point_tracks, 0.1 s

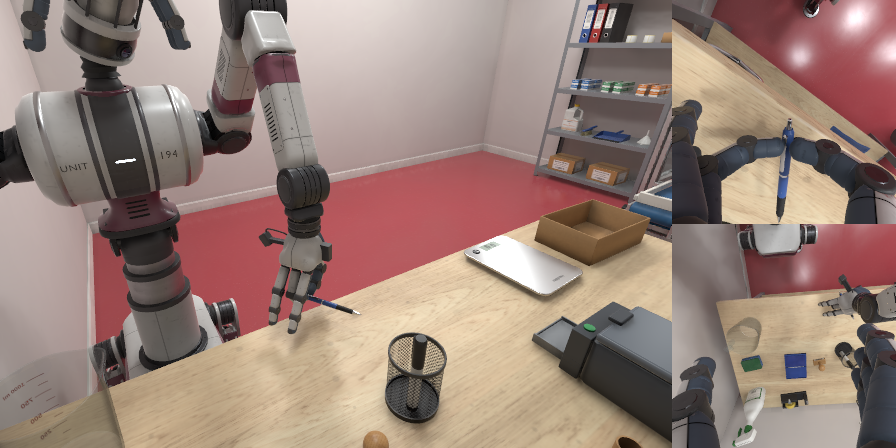R -264 -222 431, 1 90 44, 85 -24 47, 126, tips 0 -75 145, 23 74 147, 0 74 147, -23 74 147. L -58 147 725, -1 91 41, 46 -36 81, 4, tips 0 14 129, 23 -80 144, 0 -8 130, -23 -87 142. Camera 495, -1 -90 -45
0: (78.4, -96.7, 0.378)
1: (34.1, 34.1, 0.397)
2: (176.3, 34.4, 0.465)
3: (0.000, -0.075, 0.145)
4: (0.023, 0.074, 0.147)
5: (0.000, 0.074, 0.147)
6: (-0.023, 0.074, 0.147)
10: (304.0, 243.5, 0.676)
11: (308.8, 294.2, 0.735)
12: (302.5, 300.6, 0.716)
13: (0.000, 0.014, 0.129)
14: (0.023, -0.080, 0.144)
15: (0.000, -0.008, 0.130)
16: (-0.023, -0.087, 0.142)

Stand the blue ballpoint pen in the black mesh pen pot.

10: (307.3, 238.7, 0.672)
11: (308.5, 291.3, 0.728)
12: (303.5, 296.3, 0.711)
13: (0.000, 0.007, 0.124)
14: (0.023, -0.080, 0.145)
15: (0.000, 0.000, 0.126)
16: (-0.023, -0.087, 0.141)
